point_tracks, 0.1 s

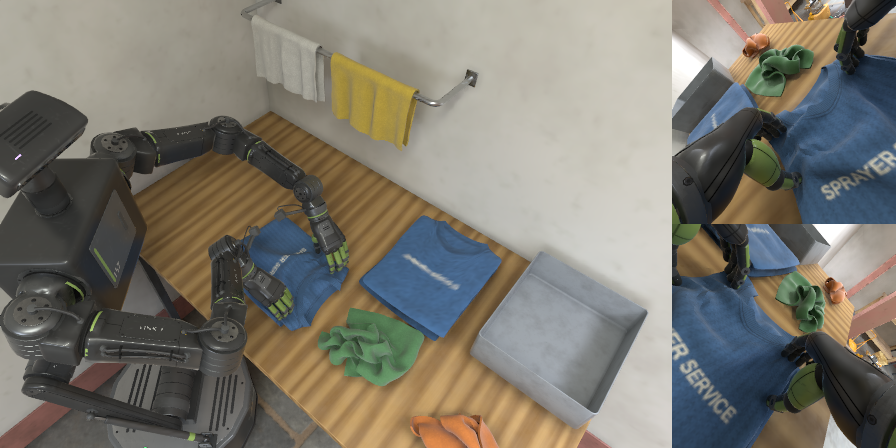R -167 213 1255, 1 63 77, 91 31 -27, 65, tips 15 7 125, 21 87 126, 4 88 126, -13 85 121, -28 86 109. L -30 104 1337, 0 65 76, -56 -63 54, 68, tips 15 -5 124, 21 -88 126, 4 -88 125, -12 -89 122, -28 -91 108. Base. Camera 1924, 0 -65 -76
0: (268.5, 277.0, 1.162)
1: (260.4, 295.3, 1.266)
2: (287.7, 306.5, 1.243)
3: (0.015, 0.007, 0.125)
4: (0.021, 0.087, 0.126)
5: (0.004, 0.088, 0.126)
6: (-0.013, 0.085, 0.121)
7: (-0.028, 0.086, 0.109)
10: (323.8, 232.6, 1.245)
11: (316.5, 248.8, 1.360)
12: (333.0, 269.1, 1.313)
13: (0.015, -0.005, 0.124)
14: (0.021, -0.088, 0.126)
15: (0.004, -0.088, 0.125)
16: (-0.012, -0.089, 0.122)
17: (-0.028, -0.091, 0.108)
base: (0.000, 0.000, 0.000)

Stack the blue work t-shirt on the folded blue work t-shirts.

0: (268.4, 276.9, 1.162)
1: (261.7, 295.9, 1.265)
2: (286.2, 305.8, 1.245)
3: (0.015, 0.013, 0.125)
4: (0.021, 0.084, 0.126)
5: (0.004, 0.085, 0.125)
6: (-0.013, 0.082, 0.121)
7: (-0.028, 0.085, 0.109)
10: (323.9, 232.7, 1.246)
11: (316.6, 248.9, 1.361)
12: (333.1, 269.1, 1.313)
13: (0.015, -0.006, 0.124)
16: (-0.012, -0.090, 0.122)
